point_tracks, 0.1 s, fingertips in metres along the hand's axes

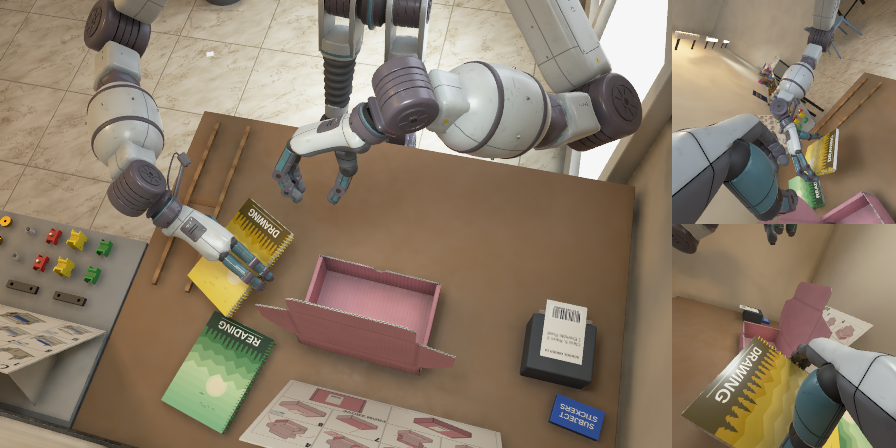R -195 68 1297, 39 41 82, 65 50 -56, 119, tips 22 -28 144, 30 144 145, 6 143 147. L -33 -57 1064, -10 73 68, 98 21 -8, 38, tips 21 -29 153, 30 -87 154, 6 -87 155. Base. Camera 2087, -8 -43 -90
0: (207.6, 232.5, 1.198)
1: (221.4, 238.4, 1.336)
2: (260.0, 274.6, 1.258)
3 thumb: (0.022, -0.028, 0.144)
4 index: (0.030, 0.144, 0.145)
5 middle: (0.006, 0.143, 0.147)
10: (321.1, 130.2, 0.983)
11: (332.1, 192.8, 1.062)
12: (298.3, 185.8, 1.066)
13 thumb: (0.021, -0.029, 0.153)
14 index: (0.030, -0.087, 0.154)
15 middle: (0.006, -0.087, 0.155)
base: (0.000, 0.000, 0.000)

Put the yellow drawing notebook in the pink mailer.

0: (199.8, 228.4, 1.191)
1: (224.1, 230.6, 1.328)
2: (256.1, 269.9, 1.242)
3 thumb: (0.022, -0.011, 0.150)
4 index: (0.030, 0.128, 0.151)
5 middle: (0.006, 0.136, 0.148)
10: (321.4, 130.0, 0.982)
11: (331.9, 192.8, 1.061)
12: (298.1, 185.5, 1.066)
14 index: (0.029, -0.088, 0.155)
